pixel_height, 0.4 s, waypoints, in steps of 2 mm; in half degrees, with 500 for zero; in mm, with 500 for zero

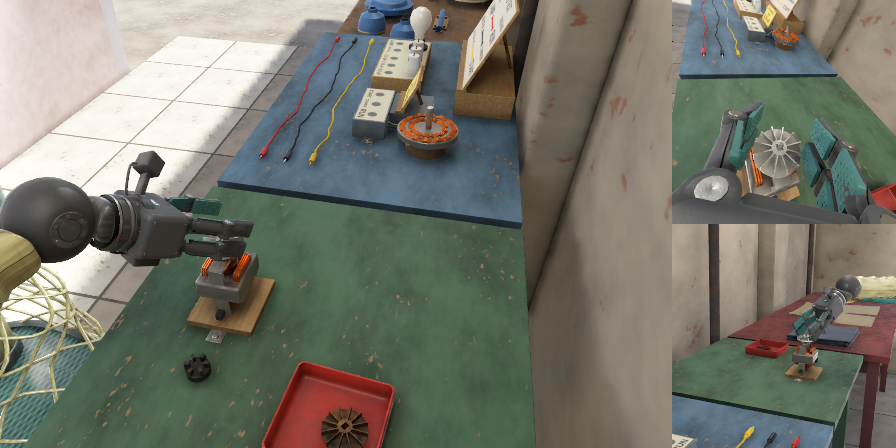R -155 458 564, 58 54 61, 73 -1 -68, 57. Camera 1389, 0 63 78, 100 0 0

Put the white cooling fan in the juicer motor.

R221228464500500501515
